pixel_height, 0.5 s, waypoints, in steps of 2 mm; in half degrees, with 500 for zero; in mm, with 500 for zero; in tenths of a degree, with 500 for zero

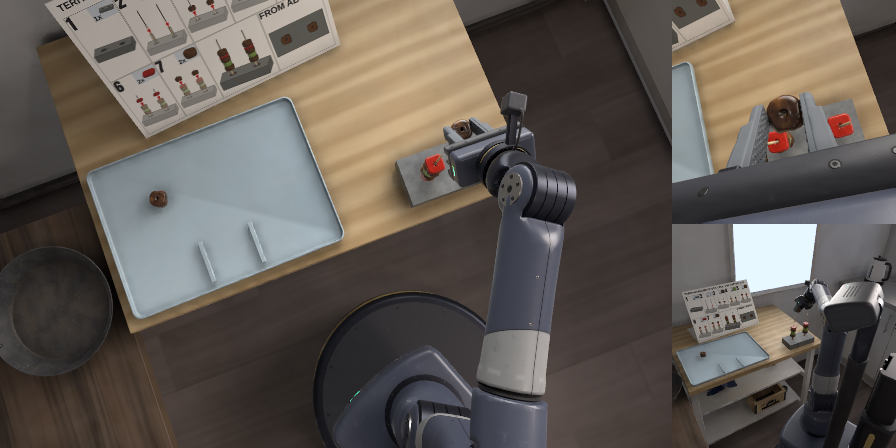R 183 825 241, -20 79 58, 94 0 33, 31. Base. Camera 1869, -1 99 12, 100 1 0

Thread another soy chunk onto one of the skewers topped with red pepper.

R501129522499497500496 B500500500
